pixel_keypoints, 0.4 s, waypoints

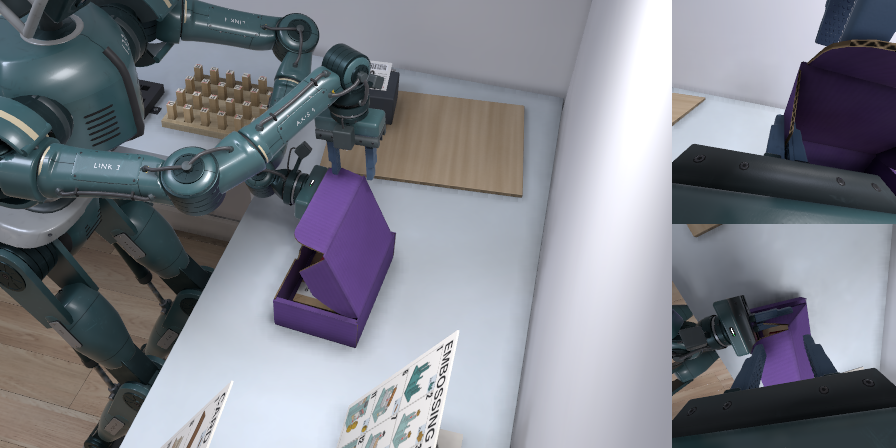R 31 -97 1418, 7 72 69, 94 17 -28, 53. L 54 -31 1500, 94 27 -19, -32 67 -67, 2. Base. Camera 1170, 2 -71 -71

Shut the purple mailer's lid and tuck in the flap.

R519367520511444516535449522 L468449500527479501530470499 B500500500
